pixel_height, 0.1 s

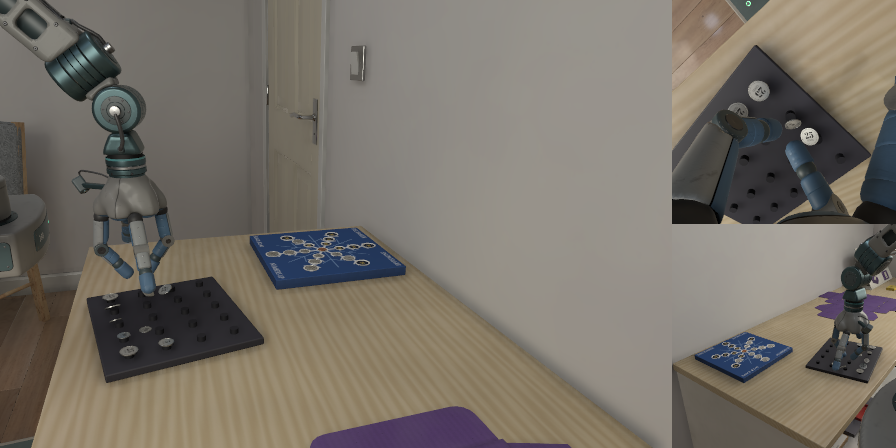R -324 333 802, 2 100 0, 88 -2 47, 13, tips 0 -16 157, 124 0 138, 0 16 157, -124 0 138. Base. Camera 403, 1 29 96, 100 -3 0

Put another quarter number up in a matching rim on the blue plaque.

R114270070500500502501t500500501i500500500m500500500r500500500 B500500500
